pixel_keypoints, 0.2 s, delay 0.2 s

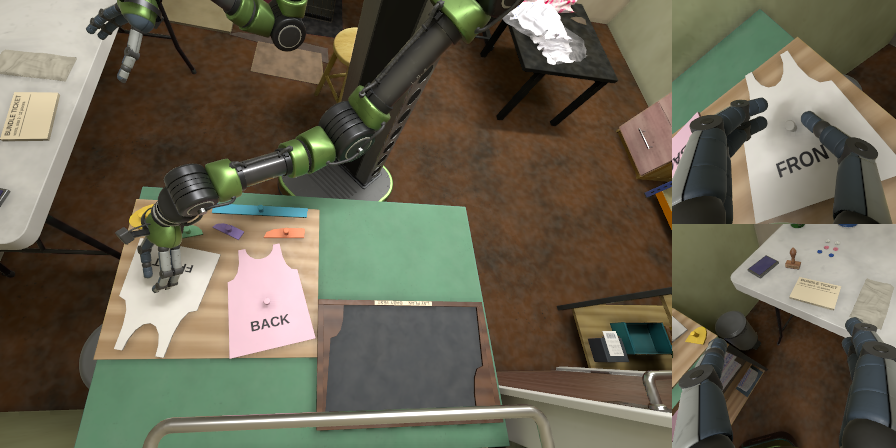R -498 -379 679, -74 60 30, -56 -80 24, 126, tips 0 -75 146, 12 74 147, -12 74 147. L -383 115 653, -29 91 29, -80 -40 44, 37, tips 0 28 145, 12 -26 146, -12 -26 146. Base. Camera 766, 15 -38 -91

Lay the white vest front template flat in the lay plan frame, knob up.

R304177500 L330505514315571515330591512t500500500i500500500m500500500 B500500500
